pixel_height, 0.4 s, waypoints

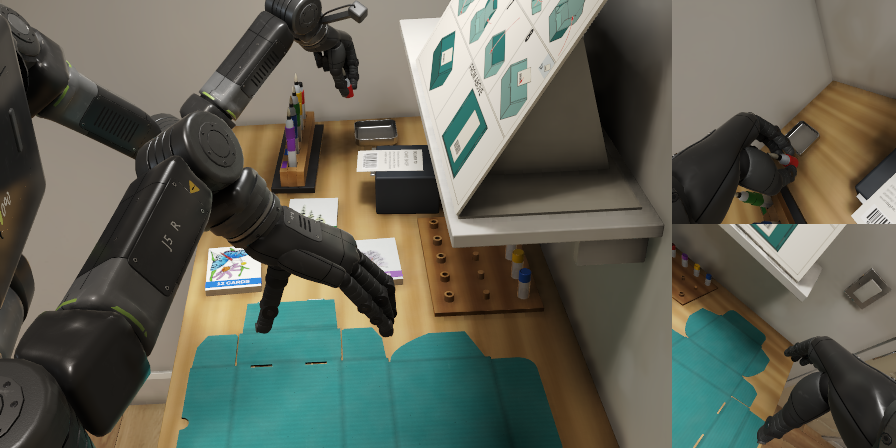R -39 545 681, 0 100 0, 100 0 9, 96, tips 15 -12 123, 21 106 124, 4 106 125, -13 107 122, -28 104 102. L -12 641 1466, 18 98 1, -30 6 -95, 11, tips 15 -33 124, 24 -59 125, 6 -58 125, -10 -41 59, -21 -41 54. Base. Camera 807, -3 54 84, 100 5 0

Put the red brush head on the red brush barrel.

R322316261 L322070166494449507489t500495499i499503499m500502499r500500501l500501500 B500500500
